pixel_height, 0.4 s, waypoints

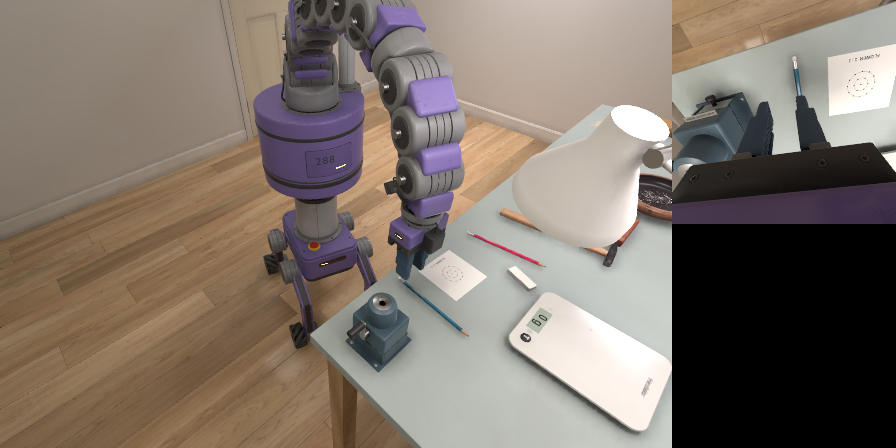R 133 527 475, -2 100 1, 80 0 61, 29. Camera 619, -1 66 75, 100 2 0

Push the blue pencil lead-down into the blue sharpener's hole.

R428278065499499499500
